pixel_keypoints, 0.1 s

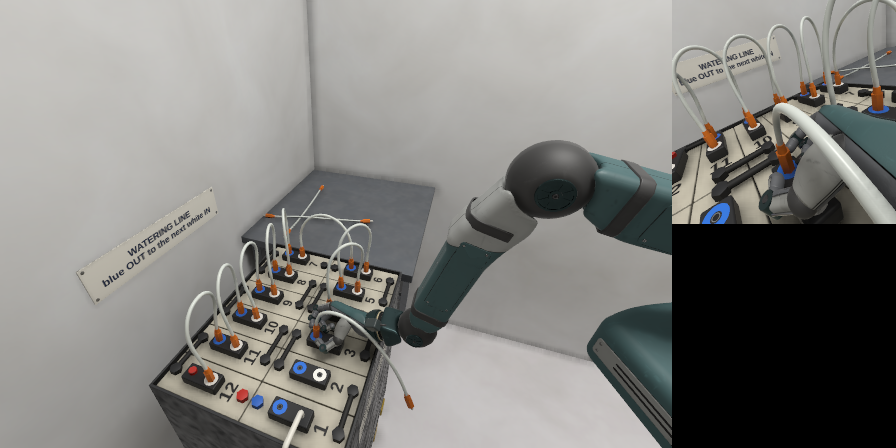R -55 250 710, -81 58 4, -35 -55 76, 18, tips 18 23 106, 17 69 108, 7 43 70. Base. Camera 1479, -1 -84 -54

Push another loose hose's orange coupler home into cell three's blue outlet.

R525617495483671497479654492t500503500i500500500m500500504 B500500500
